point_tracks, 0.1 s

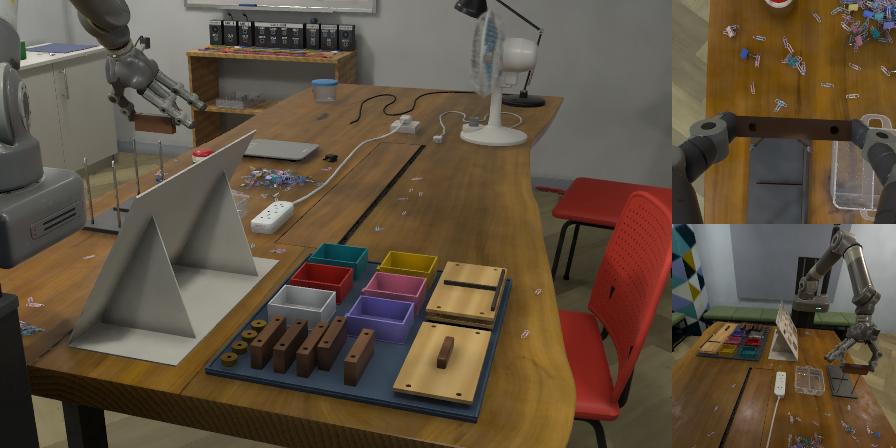R -432 -254 1792, 16 65 74, 94 12 -32, 94, tips 0 -51 176, 30 126 155, 0 66 178, -30 126 155. Base. Camera 609, 0 -94 -35
0: (130.5, 73.0, 1.703)
1: (128.0, 112.0, 1.810)
2: (170.6, 116.0, 1.774)
3: (0.000, -0.051, 0.176)
4: (0.030, 0.126, 0.155)
5: (0.000, 0.066, 0.178)
6: (-0.030, 0.126, 0.155)
base: (0.000, 0.000, 0.000)

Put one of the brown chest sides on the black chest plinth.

0: (130.3, 72.8, 1.702)
1: (130.5, 112.0, 1.807)
2: (167.7, 115.4, 1.776)
3: (0.000, -0.038, 0.175)
4: (0.030, 0.127, 0.156)
5: (0.000, 0.049, 0.179)
6: (-0.030, 0.128, 0.153)
